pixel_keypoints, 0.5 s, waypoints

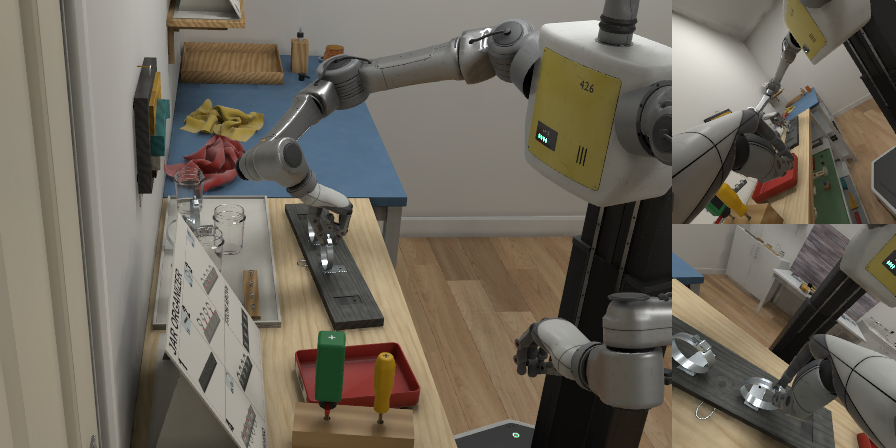R -12 33 1825, -3 87 49, 98 -8 18, 1, tips 16 38 133, 17 60 135, 7 48 68, -12 46 60. L 309 220 1307, -23 57 79, 30 81 -50, 0, tips 19 -53 132, 24 -61 136, 6 -49 132, -11 -55 131. Camera 968, 6 -89 -46

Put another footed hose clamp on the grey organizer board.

R494447500486522500499521500t499495500i499505500m500500500r500500500 L735659500704725499697703501t502479489i497519492m500502499r500500500
